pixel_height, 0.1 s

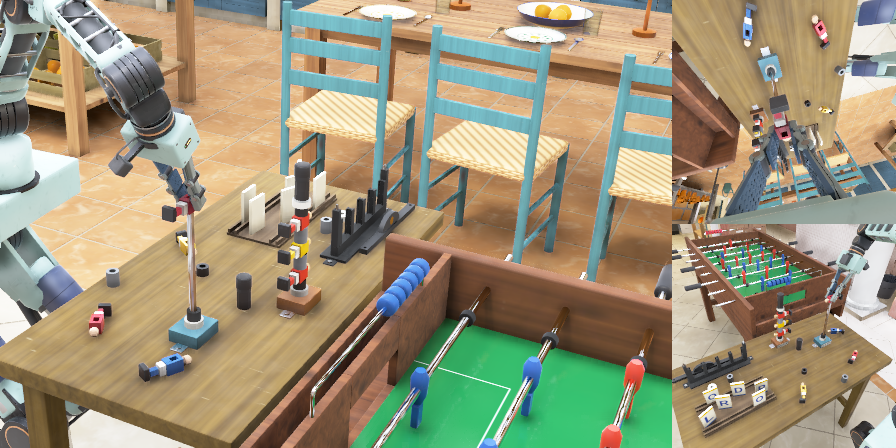R -215 656 1431, 19 86 48, -90 -4 42, 20. Base. Camera 931, 2 44 90, 100 -4 0

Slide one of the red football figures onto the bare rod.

R188207253500500500482 B500500500
